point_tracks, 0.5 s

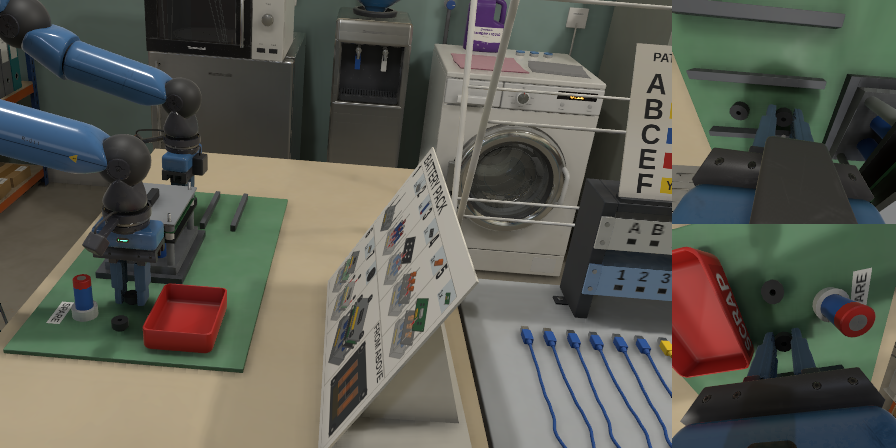R -319 110 1069, -8 90 43, -100 -9 1, 23. L -306 -34 1368, -8 90 43, -15 42 -90, 24. Base. Camera 1414, 7 -90 -43
0: (126.9, 224.4, 1.017)
1: (144.9, 294.4, 1.069)
2: (117.5, 291.8, 1.069)
10: (181.4, 149.4, 1.316)
11: (178.7, 210.3, 1.349)
12: (186.3, 201.6, 1.388)
base: (0.000, 0.000, 0.000)

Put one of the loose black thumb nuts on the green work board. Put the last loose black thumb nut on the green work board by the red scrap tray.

0: (126.8, 228.8, 1.021)
1: (150.2, 298.7, 1.072)
2: (113.3, 295.7, 1.073)
10: (181.0, 153.2, 1.320)
11: (177.7, 215.5, 1.345)
12: (187.7, 203.9, 1.397)
